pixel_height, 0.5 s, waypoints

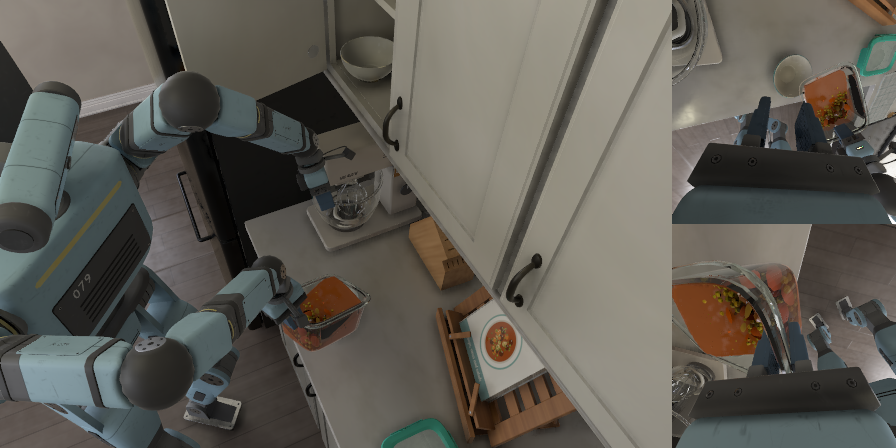R -138 1082 622, 23 97 -10, -68 8 -73, 16. L -58 979 911, 29 92 -27, 16 -32 -93, 33. Camera 1313, -2 76 65, 100 3 0

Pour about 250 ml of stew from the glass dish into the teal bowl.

R292313247497500496485 L324199335500500500500
